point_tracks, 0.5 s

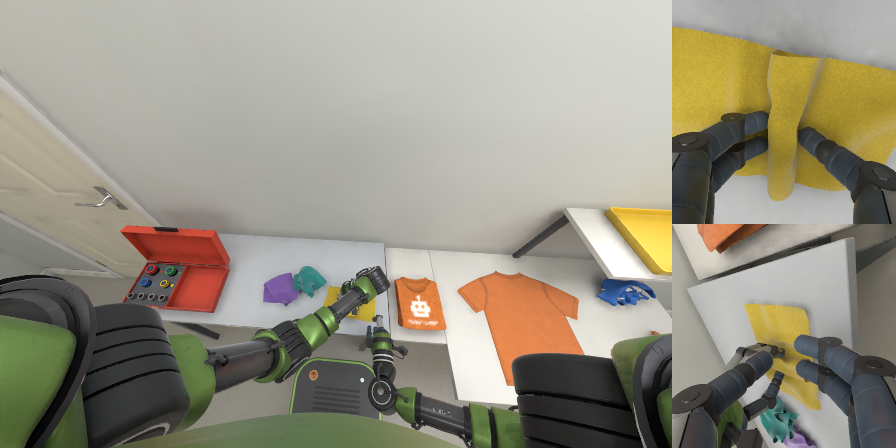R 136 362 802, -2 -8 100, -21 98 7, 18, tips 0 -18 145, 12 17 147, -12 17 147. L 63 316 921, 1 59 80, -100 -4 4, 23, tips 0 20 145, 12 -20 146, -12 -20 146. Base. Camera 951, 0 -59 -81
0: (380.4, 344.7, 0.683)
1: (374.0, 319.0, 0.801)
2: (371.7, 329.0, 0.803)
3: (0.000, -0.018, 0.145)
4: (0.012, 0.017, 0.147)
5: (-0.012, 0.017, 0.147)
10: (351.7, 289.6, 0.824)
11: (345.0, 299.7, 0.921)
12: (355.6, 300.2, 0.920)
13: (0.000, 0.020, 0.145)
14: (0.012, -0.020, 0.146)
15: (-0.012, -0.020, 0.146)
base: (0.000, 0.000, 0.000)

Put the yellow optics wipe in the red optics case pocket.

0: (380.3, 344.7, 0.683)
1: (374.0, 319.0, 0.801)
2: (371.7, 329.0, 0.804)
3: (0.000, -0.019, 0.146)
10: (351.8, 289.6, 0.824)
11: (346.8, 299.7, 0.921)
12: (353.9, 300.1, 0.920)
13: (0.000, 0.013, 0.145)
14: (0.012, -0.013, 0.146)
15: (-0.012, -0.013, 0.146)
